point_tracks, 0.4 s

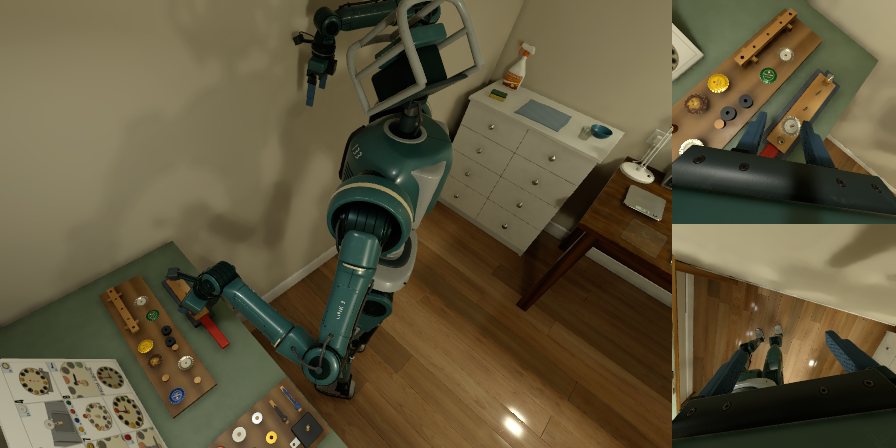R -62 -413 1105, -18 63 75, 29 -70 66, 110. L -398 207 948, -63 40 67, 29 -68 68, 47. Base. Camera 1810, 11 -67 -73
0: (321.2, 54.0, 1.014)
1: (308.4, 101.6, 1.062)
2: (321.7, 82.9, 1.147)
10: (204.5, 287.2, 0.868)
11: (194.6, 289.5, 0.971)
12: (180.4, 310.0, 0.925)
base: (0.000, 0.000, 0.000)

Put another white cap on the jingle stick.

0: (321.3, 54.0, 1.014)
1: (308.4, 101.6, 1.061)
2: (321.8, 82.9, 1.147)
10: (201.9, 318.8, 0.808)
11: (186.9, 321.5, 0.903)
12: (176.2, 346.5, 0.857)
